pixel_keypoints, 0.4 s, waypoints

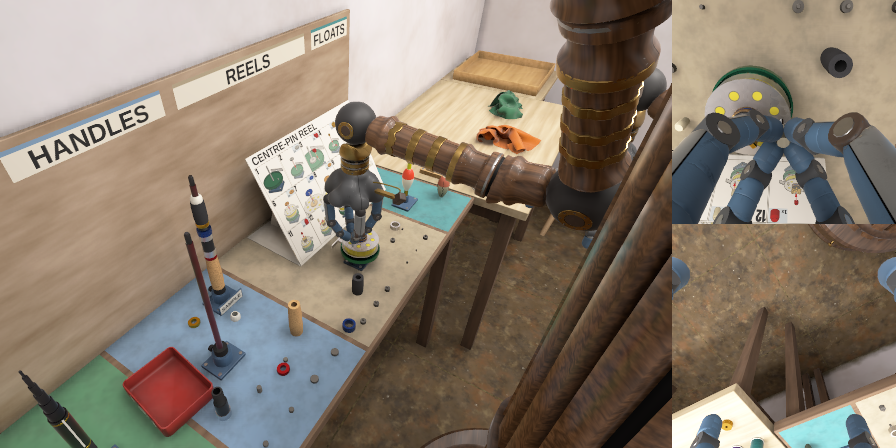R 559 -31 955, 0 78 63, -95 -20 24, 195, tips 0 -110 179, 109 0 179, 0 109 179, -109 0 179. L 40 22 999, 0 78 63, 20 62 -76, 8, tips 0 14 179, 15 0 178, 0 -14 179, -13 0 179. Base. Camera 764, 0 -78 -63

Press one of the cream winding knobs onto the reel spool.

R765410500 L517456507516520510514513503t500490495i485500492m500516491r515500491 B500500500
